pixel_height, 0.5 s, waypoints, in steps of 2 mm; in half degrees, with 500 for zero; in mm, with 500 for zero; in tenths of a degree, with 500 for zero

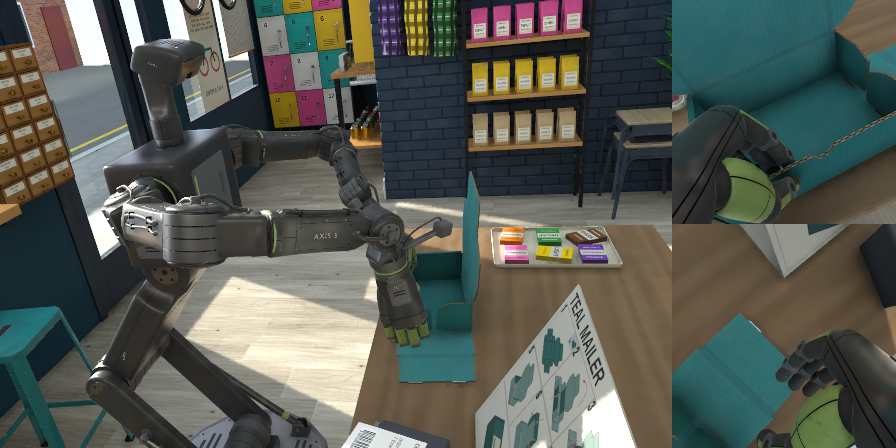R 78 579 855, 12 76 64, 13 63 -77, 46, tips 15 16 124, 21 78 125, 4 77 125, -13 79 122, -28 80 110. L 70 643 1134, -11 93 -36, -98 -3 21, 0, tips 17 -44 122, 22 -56 125, 4 -56 124, -12 -55 121, -27 -54 109. Base. Camera 1523, -5 40 92, 99 12 0

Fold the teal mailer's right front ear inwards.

R417354441505516508500t500500500i500500501m500500500r500500500l500501500 L401259460502498513500t502475487i498517493m500506497r500503498l500500500 B500500500
